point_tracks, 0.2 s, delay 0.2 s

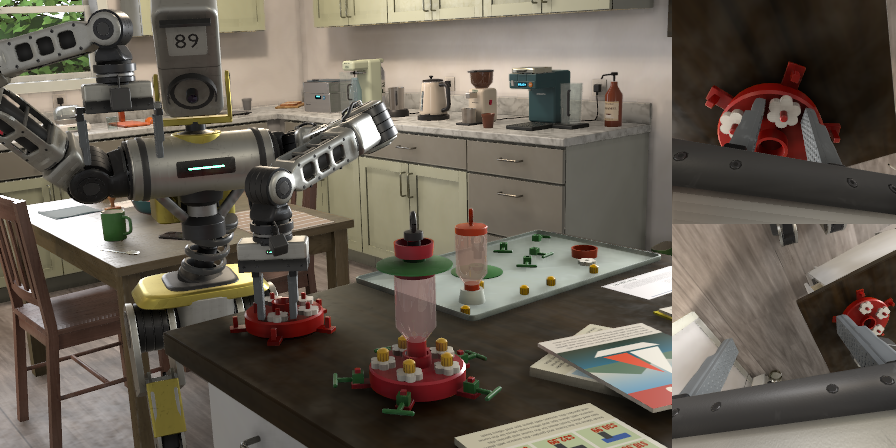R -361 -119 1422, 5 97 22, 93 -13 34, 110. L -96 143 1371, 5 97 22, -100 4 5, 41. Base. Camera 486, -5 -97 -22
0: (115.2, 81.8, 1.396)
1: (83.4, 156.8, 1.400)
2: (161.1, 149.4, 1.445)
10: (271.8, 239.1, 1.344)
11: (257.9, 310.5, 1.372)
12: (295.0, 309.3, 1.369)
base: (0.000, 0.000, 0.000)

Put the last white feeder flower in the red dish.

10: (271.4, 231.8, 1.341)
11: (254.9, 303.7, 1.370)
12: (297.2, 302.3, 1.366)
